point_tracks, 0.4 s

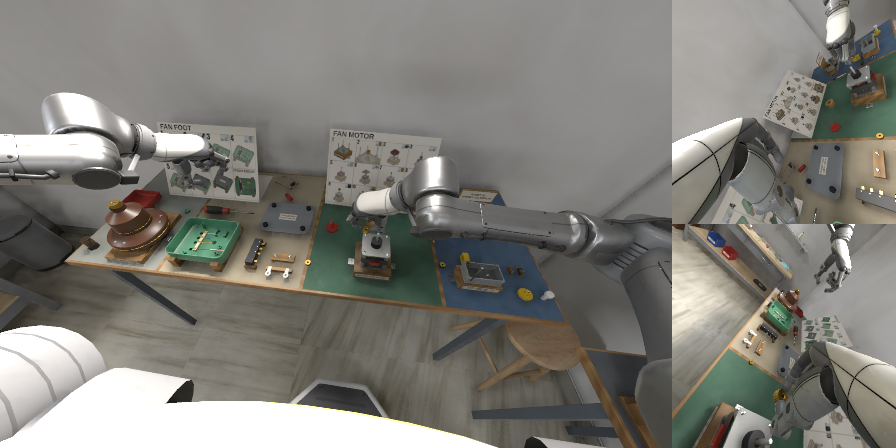R 82 13 601, 5 50 86, -95 -24 19, 5, tips 17 36 122, 19 66 124, 7 48 70, -11 45 62. L -315 -114 567, -4 43 90, -78 55 -30, 21, tips 16 -25 122, 17 -77 124, 7 -47 80, -11 -44 71. Base. Head 7 49. Camera 681, 0 -66 -75
0: (369.6, 201.9, 0.497)
1: (370.2, 229.1, 0.598)
2: (361.1, 226.7, 0.603)
3: (0.017, 0.036, 0.122)
4: (0.019, 0.066, 0.124)
5: (0.007, 0.048, 0.070)
6: (-0.011, 0.045, 0.062)
10: (183.7, 142.2, 0.459)
11: (202.9, 181.8, 0.561)
12: (218.0, 173.9, 0.573)
13: (0.016, -0.025, 0.122)
14: (0.017, -0.077, 0.124)
15: (0.007, -0.047, 0.080)
16: (-0.011, -0.044, 0.071)
base: (0.000, 0.000, 0.000)
head: (0.129, 0.850)

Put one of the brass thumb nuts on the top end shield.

0: (368.7, 211.2, 0.517)
1: (368.6, 235.7, 0.619)
2: (361.6, 233.8, 0.623)
3: (0.016, 0.041, 0.121)
4: (0.019, 0.061, 0.122)
5: (0.007, 0.047, 0.070)
10: (183.1, 142.2, 0.458)
11: (202.5, 182.0, 0.560)
12: (217.7, 174.0, 0.572)
13: (0.015, -0.025, 0.122)
14: (0.017, -0.076, 0.124)
base: (0.000, 0.000, -0.001)
